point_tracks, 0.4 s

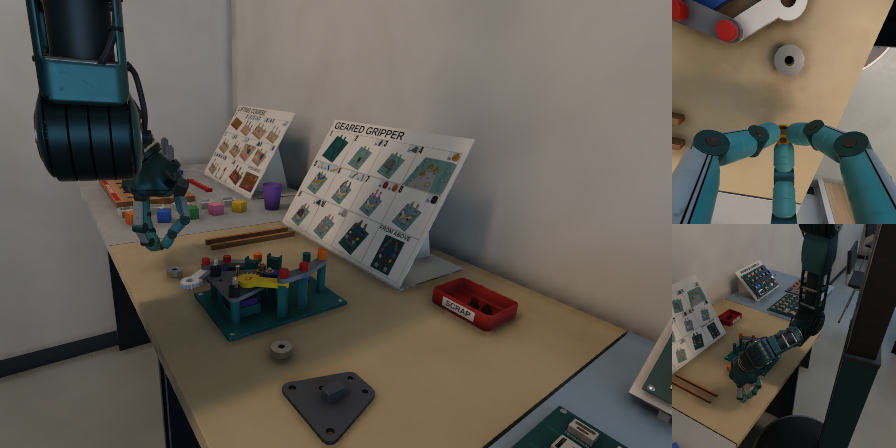R -327 32 716, -8 95 30, -93 4 -36, 6, tips 0 -13 152, 10 6 151, -9 5 151. Base. Camera 318, 7 -95 -31
0: (152.4, 175.9, 0.679)
1: (164.6, 240.0, 0.721)
2: (148.8, 240.8, 0.711)
3: (0.000, -0.013, 0.152)
4: (0.010, 0.006, 0.151)
5: (-0.009, 0.005, 0.151)
base: (0.000, 0.000, 0.000)

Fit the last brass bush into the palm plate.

0: (205.7, 160.1, 0.709)
1: (213.0, 222.5, 0.749)
2: (202.0, 223.0, 0.742)
3: (0.000, -0.002, 0.146)
4: (-0.002, -0.001, 0.144)
5: (0.003, -0.002, 0.143)
